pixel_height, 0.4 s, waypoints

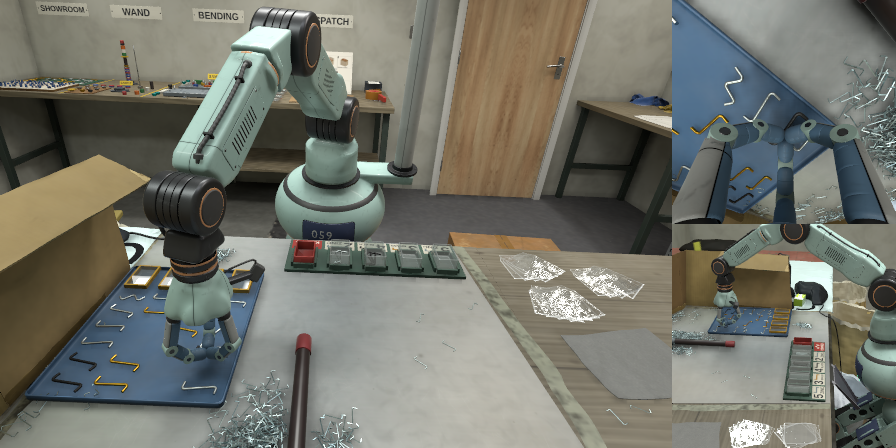R -177 458 454, 0 100 0, 14 0 -99, 2, tips 0 -8 133, 7 6 134, -7 6 133. Base. Camera 488, 2 45 89, 100 -4 0

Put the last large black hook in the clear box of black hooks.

R265310056501454500498t500506496i493494494m506494494
